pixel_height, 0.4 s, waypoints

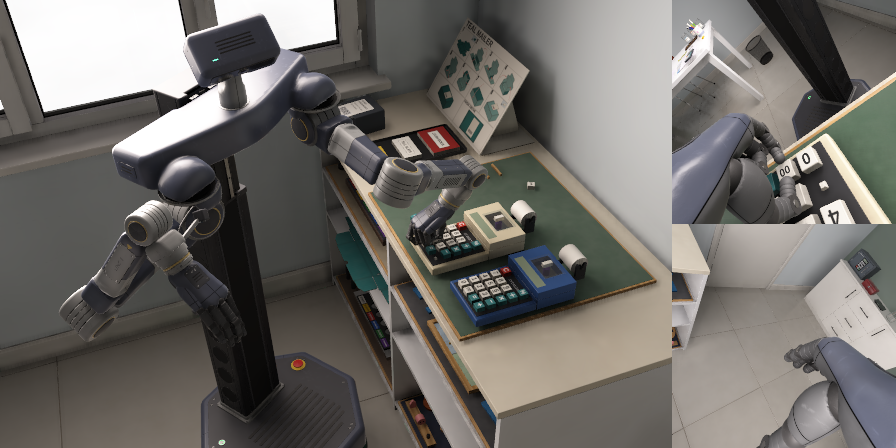R -307 1087 1088, 1 100 0, 80 -1 -59, 96, tips 15 -12 123, 21 106 124, 4 106 125, -13 107 122, -28 104 102. L 144 1357 1607, 1 100 0, 95 -1 30, 8, tips 18 -30 107, 18 -61 109, 7 -46 63, -10 -42 56, -22 -42 51. Base. Camera 1406, -4 62 78, 100 7 0

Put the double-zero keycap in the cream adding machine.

R217320319 L425242053500500500504t500503501i500497500m500500500r500500500l500500500 B500500500
